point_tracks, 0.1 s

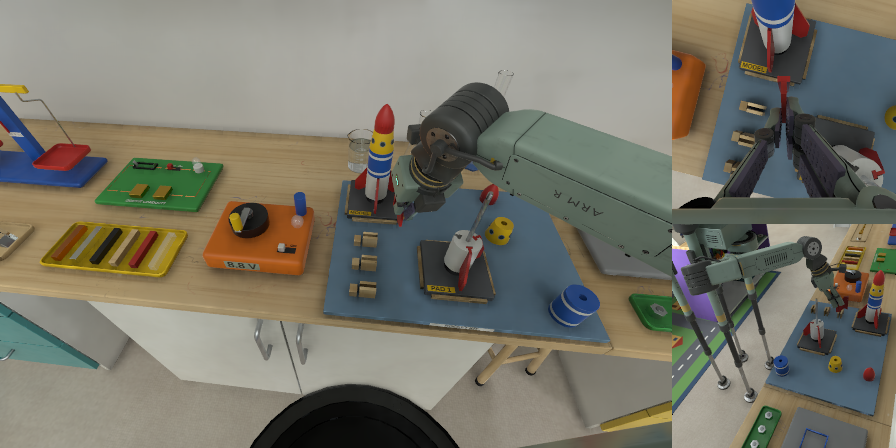R 124 -31 574, -6 30 95, 99 -10 9, 4. Base. Camera 537, 0 -67 -74
0: (424.2, 176.8, 0.460)
1: (396.5, 206.5, 0.573)
2: (409.2, 205.3, 0.575)
base: (0.000, 0.000, 0.000)

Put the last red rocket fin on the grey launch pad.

0: (419.2, 173.5, 0.452)
1: (405.0, 203.1, 0.567)
2: (416.1, 205.4, 0.563)
